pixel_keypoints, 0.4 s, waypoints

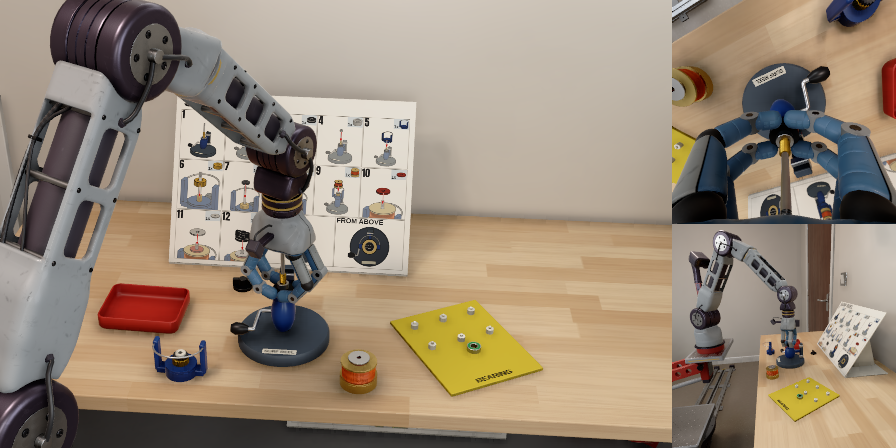R -81 107 1546, -2 87 50, -90 -23 37, 1, tips 19 -9 130, 18 8 131, -18 15 131, -18 -15 131. Camera 952, 1 -87 -50

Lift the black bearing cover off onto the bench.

R446482492452585493441581492t500501499i500496498m500495498r500506497
